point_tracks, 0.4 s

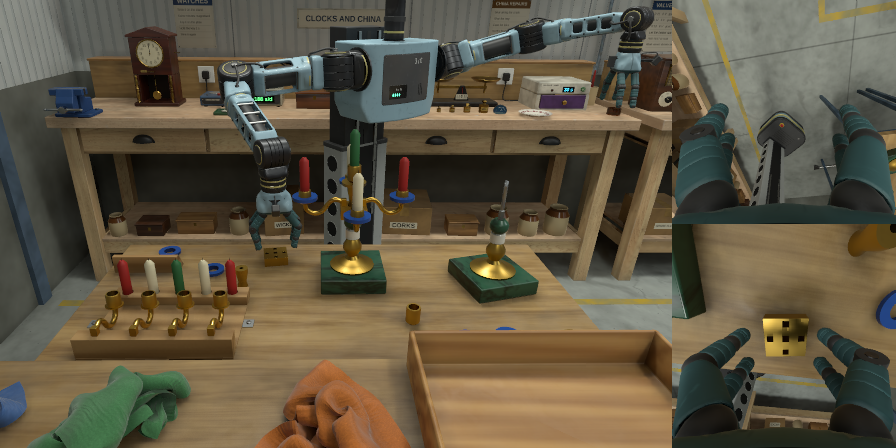R -147 40 1157, -1 91 42, -98 6 -17, 69, tips 19 -43 131, 19 43 131, -19 43 131, -19 -43 131. L 842 -373 1419, -1 91 42, -14 41 -90, 112, tips 19 66 131, 19 -66 131, -19 -66 131, -19 66 131. Base. Camera 574, 1 -91 -42
0: (272.8, 193.5, 1.107)
1: (293.1, 238.2, 1.164)
2: (256.5, 240.7, 1.150)
3: (0.019, -0.043, 0.131)
4: (0.019, 0.043, 0.131)
5: (-0.019, 0.043, 0.131)
6: (-0.019, -0.043, 0.131)
10: (626.7, 56.1, 1.369)
11: (625.2, 102.4, 1.360)
12: (608.0, 94.7, 1.479)
13: (0.019, 0.066, 0.131)
14: (0.019, -0.066, 0.131)
15: (-0.019, -0.066, 0.131)
16: (-0.019, 0.066, 0.131)
base: (0.000, 0.000, 0.000)

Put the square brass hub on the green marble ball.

0: (273.4, 207.8, 1.122)
1: (293.5, 251.3, 1.179)
2: (257.1, 253.9, 1.164)
10: (626.7, 56.2, 1.369)
11: (625.2, 102.5, 1.360)
12: (608.0, 94.8, 1.479)
